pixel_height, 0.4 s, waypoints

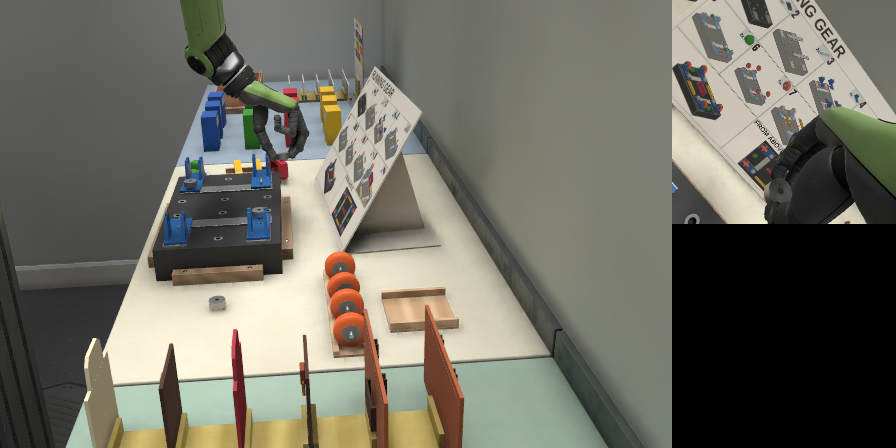R -110 413 1306, 11 97 -21, 96 -5 27, 19, tips 15 28 124, 24 63 125, 7 62 125, -10 43 56. Base. Camera 566, -1 39 92, 100 3 0

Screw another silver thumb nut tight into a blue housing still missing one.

R262161116516468518485t500508498i499497499m500496498r500500501 B500500500
